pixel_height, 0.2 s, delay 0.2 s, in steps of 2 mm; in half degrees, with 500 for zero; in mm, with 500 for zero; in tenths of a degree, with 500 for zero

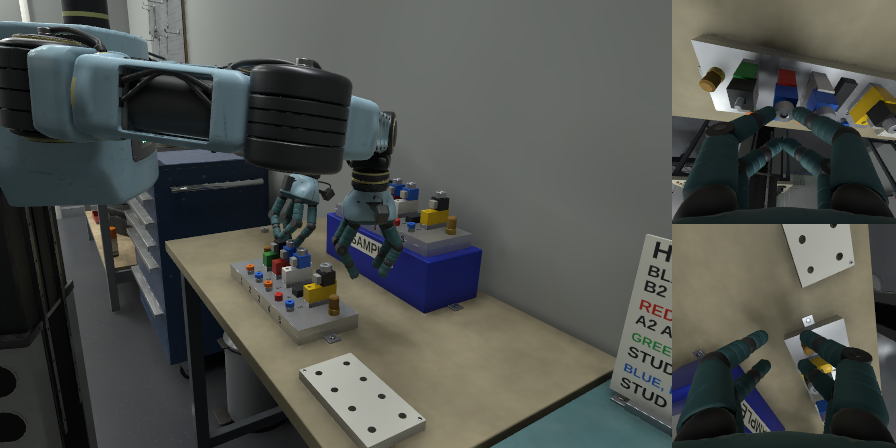R 58 297 716, 0 100 0, -99 0 -17, 32, tips 19 -24 131, 19 24 131, -19 24 131, -19 -23 131. L -95 318 914, -28 93 -25, 67 0 -74, 15, tips 19 16 130, 19 -16 131, -19 -7 127, -19 6 127. Base. Camera 1288, 1 30 95, 100 -2 0

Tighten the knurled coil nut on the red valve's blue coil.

R365265495500500500499t500500500i500500500m500500499r500500499 L285233485500629500485t500491496i500515494m500505498r500495498 B500500500
